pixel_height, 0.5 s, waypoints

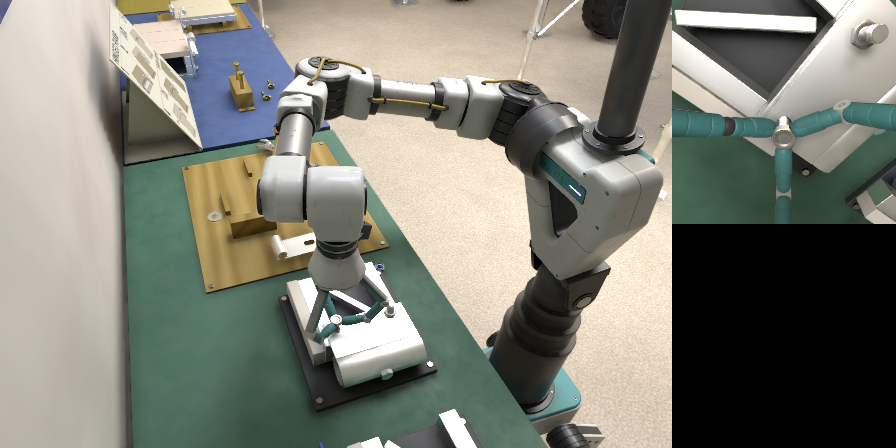R 3 673 485, 0 100 0, 47 0 -88, 15, tips 0 -14 167, 12 7 167, -13 7 168. Base. Camera 730, 0 66 75, 100 0 0

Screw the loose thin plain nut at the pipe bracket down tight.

R335329057500394500509t500496500i503501500m497502500
